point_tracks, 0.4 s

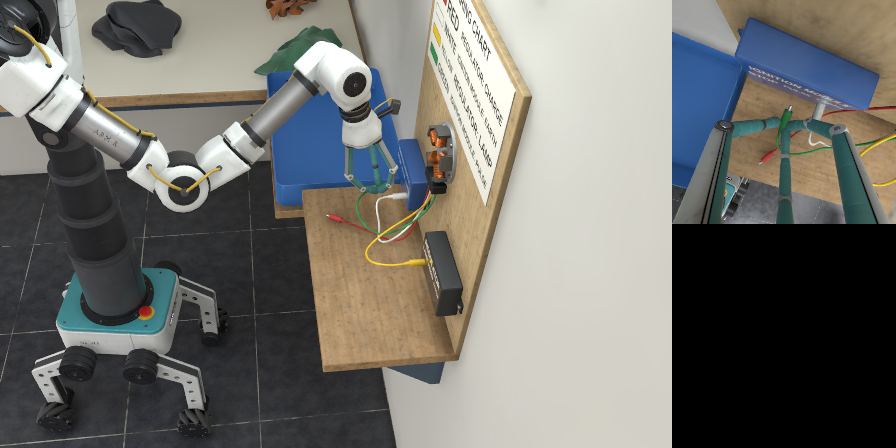R 89 -79 1471, 25 65 72, -4 75 -66, 6, tips 0 -12 199, 4 7 197, -6 6 198. Base. Camera 1944, 3 -69 -72
0: (364.9, 144.1, 1.384)
1: (377.4, 181.3, 1.479)
2: (377.5, 190.2, 1.462)
3: (0.000, -0.012, 0.199)
4: (0.004, 0.007, 0.197)
5: (-0.006, 0.006, 0.198)
base: (0.000, 0.000, 0.000)

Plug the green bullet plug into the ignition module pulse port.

0: (373.7, 141.4, 1.385)
1: (385.4, 179.4, 1.478)
2: (385.9, 186.9, 1.463)
3: (0.000, 0.004, 0.193)
4: (-0.008, -0.005, 0.190)
5: (0.008, -0.005, 0.191)
